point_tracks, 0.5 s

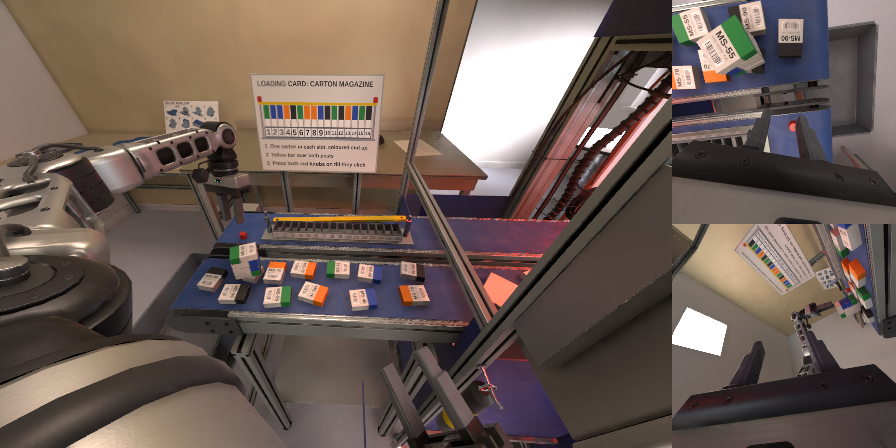R 90 182 283, -41 -74 53, -47 67 58, 57. L -281 -17 612, -3 91 41, -92 -18 35, 35. Base. Head 36 38. Camera 1372, 0 -79 -61
0: (476.8, 500.7, 0.219)
1: (427.5, 357.4, 0.261)
2: (387.6, 375.8, 0.305)
10: (224.3, 172.6, 0.562)
11: (224.6, 214.9, 0.621)
12: (239.9, 218.4, 0.602)
base: (0.000, 0.000, 0.000)
head: (0.628, 0.662)

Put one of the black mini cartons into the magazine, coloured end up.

0: (476.8, 500.2, 0.219)
1: (427.5, 357.1, 0.261)
2: (387.6, 375.6, 0.305)
10: (224.4, 172.4, 0.559)
11: (218.6, 217.6, 0.597)
12: (235.4, 220.5, 0.581)
head: (0.626, 0.662)
